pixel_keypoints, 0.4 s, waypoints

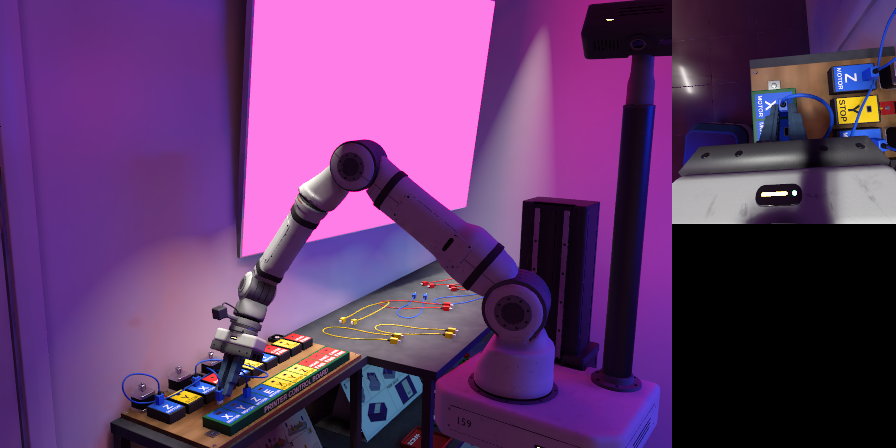R -237 350 1294, -28 91 -30, -85 -9 52, 11. Base. Camera 654, 0 -98 -18

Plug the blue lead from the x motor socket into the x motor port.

R406670500390753502383750497 B500500500
